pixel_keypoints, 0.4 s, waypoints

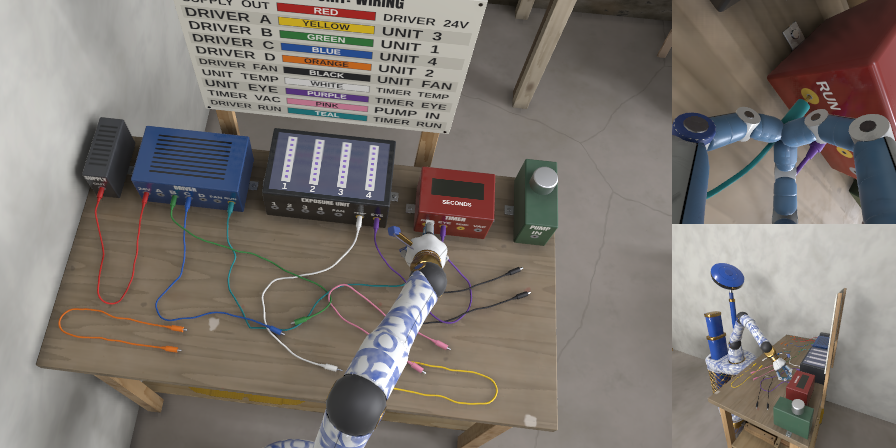R 205 34 1555, 11 -31 95, 92 -33 -21, 1, tips 0 -9 133, 5 3 130, -8 6 133. Base. Camera 1478, 0 -42 -91

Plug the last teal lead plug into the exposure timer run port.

R589538505584513504590509505t500508494i492495494m510493491 B500500500
